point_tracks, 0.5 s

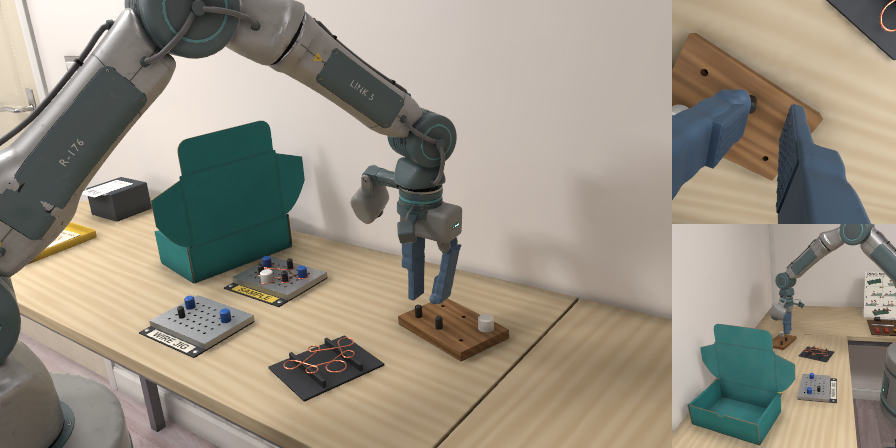R 130 103 1071, 4 92 40, -78 -22 58, 26. Base. Camera 1372, -9 -93 -36
0: (419.4, 218.4, 1.023)
1: (431.2, 293.5, 1.057)
2: (406.0, 285.2, 1.084)
base: (0.000, 0.000, 0.000)

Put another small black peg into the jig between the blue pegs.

0: (434.3, 234.3, 1.027)
1: (446.2, 308.5, 1.061)
2: (420.7, 300.0, 1.088)
